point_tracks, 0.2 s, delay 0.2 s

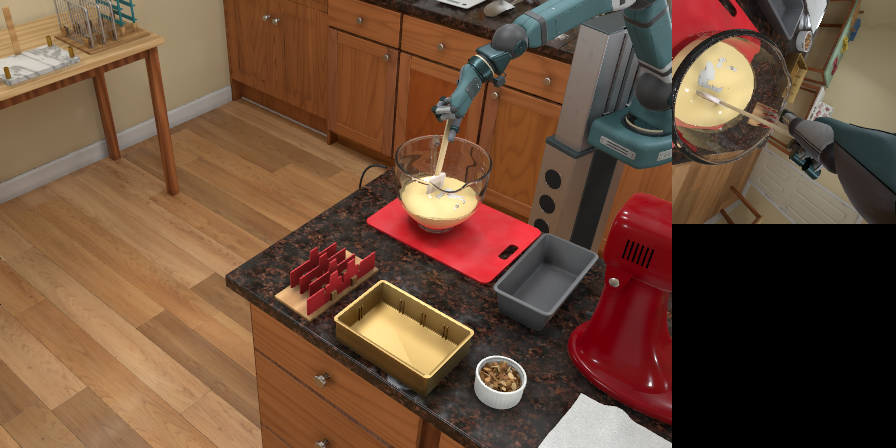R 201 -246 1537, -81 25 53, -15 78 -60, 0, tips 65 95 80, 23 45 58, 5 45 53. Base. Camera 1915, 1 -80 -60
0: (474.1, 94.7, 1.474)
1: (425.2, 110.3, 1.543)
2: (424.6, 116.5, 1.531)
3: (0.065, 0.095, 0.080)
4: (0.023, 0.045, 0.058)
5: (0.005, 0.045, 0.053)
base: (0.000, 0.000, 0.000)

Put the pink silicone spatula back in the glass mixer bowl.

0: (482.6, 77.4, 1.427)
1: (433.2, 97.4, 1.499)
2: (432.7, 103.3, 1.486)
4: (0.023, 0.046, 0.058)
5: (0.005, 0.046, 0.053)
